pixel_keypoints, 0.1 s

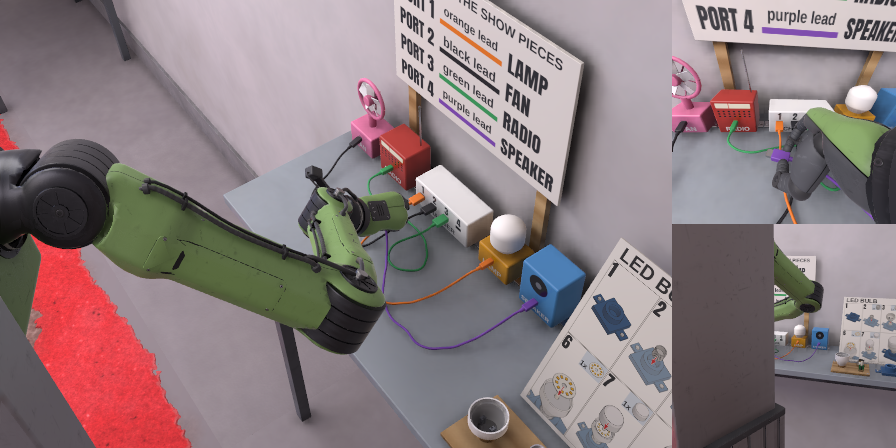R 78 -11 1471, -1 22 98, 96 -25 7, 5, tips 18 32 106, 18 60 108, 7 45 64, -10 43 56. Base. Camera 1127, -8 -67 -74

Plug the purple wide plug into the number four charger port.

R547464499536491499547487499t499503499i501495498m500500500r500500500 B518500489
